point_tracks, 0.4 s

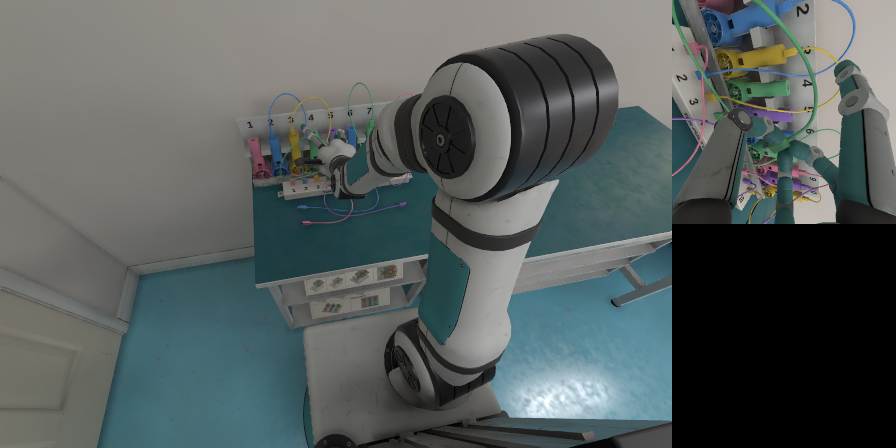R -17 -221 811, -19 -53 83, 83 -53 -15, 11, tips 0 -14 132, 90 -29 145, 8 11 132, -7 11 132, -89 -29 145. Base. Head -10 56. Camera 756, 0 -56 -83
0: (337.4, 161.1, 0.712)
1: (324.9, 149.8, 0.814)
2: (333.6, 143.8, 0.809)
3: (0.000, -0.014, 0.132)
4: (0.090, -0.029, 0.145)
5: (0.008, 0.011, 0.132)
6: (-0.007, 0.011, 0.132)
7: (-0.089, -0.029, 0.145)
base: (0.000, 0.000, 0.000)
head: (-0.172, 0.973)

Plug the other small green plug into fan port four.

0: (319.0, 162.5, 0.774)
1: (312.2, 136.3, 0.844)
2: (318.7, 135.6, 0.845)
3: (0.000, -0.002, 0.124)
5: (0.004, 0.001, 0.125)
6: (-0.004, 0.001, 0.125)
